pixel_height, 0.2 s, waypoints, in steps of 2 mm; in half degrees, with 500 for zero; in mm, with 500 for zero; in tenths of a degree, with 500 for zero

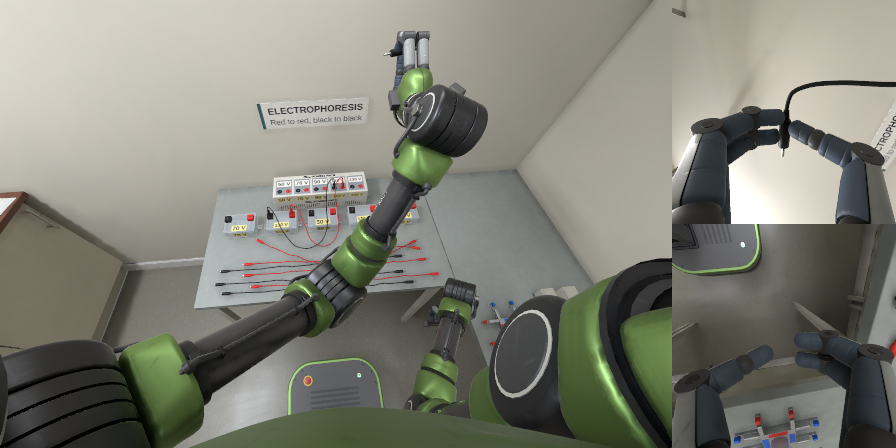R 345 919 181, -1 99 14, -9 -14 99, 21, tips 0 -19 130, 12 18 131, -12 18 131. L 123 212 528, -9 -27 96, -3 96 27, 5, tips 0 13 129, 12 -8 130, -12 -11 130. Base. Camera 1790, 0 84 55, 100 0 0

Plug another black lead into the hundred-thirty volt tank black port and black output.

R435325435500500500499t500500500i500500500m500500500 L402048789500500500495t500496498i500503498m500504498 B500500500
